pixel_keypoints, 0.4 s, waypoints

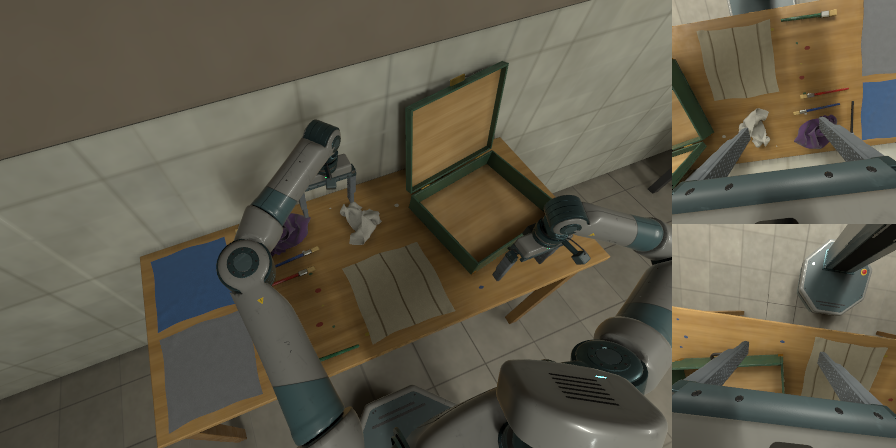R 511 120 991, 4 54 84, -93 32 -17, 128. L -22 -56 1028, 4 54 84, -93 32 -17, 128. Base. Camera 1168, -4 -54 -84

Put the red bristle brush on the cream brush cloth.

R699531500702549500658576500 L481446521462489528506480509 B500500500
